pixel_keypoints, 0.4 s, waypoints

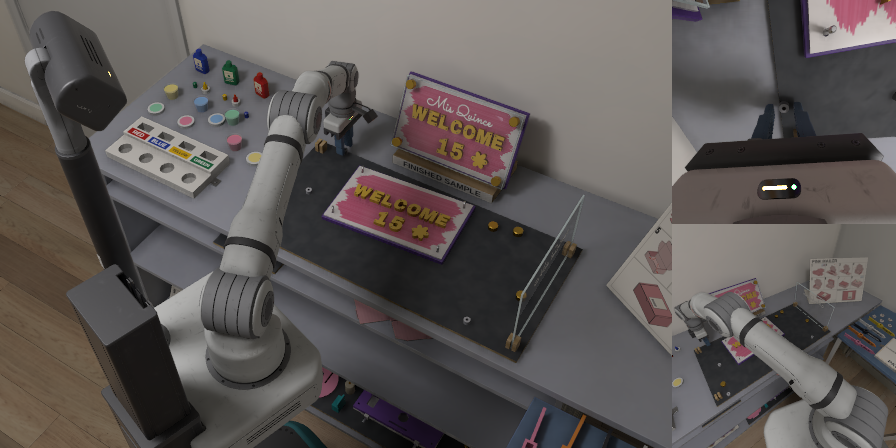R 22 -202 2139, 4 67 74, -55 64 -54, 28. Base. Camera 1487, -5 -67 -74

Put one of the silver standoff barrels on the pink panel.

R506333503510381500504391505 B500500500
